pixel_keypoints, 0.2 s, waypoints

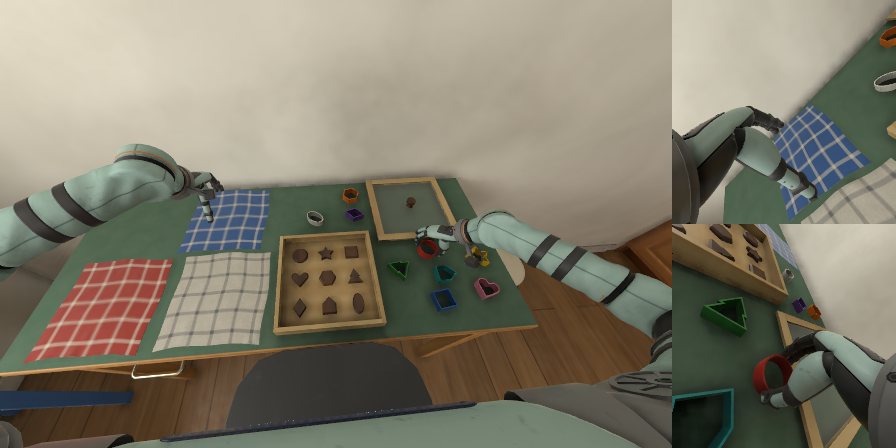R 272 70 683, -1 59 81, -76 -53 38, 48, tips 13 8 105, 18 69 105, 3 69 105. L -294 -52 562, 0 59 81, 9 80 -59, 81, tips 13 10 103, 18 -89 104, 3 -90 105. Base. Head -5 50. Camera 1423, 1 -59 -81

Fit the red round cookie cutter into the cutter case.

R603483442596531454578515447t501512499i500492499m500494499 L354408500374491501383445500 B501500500 E497497
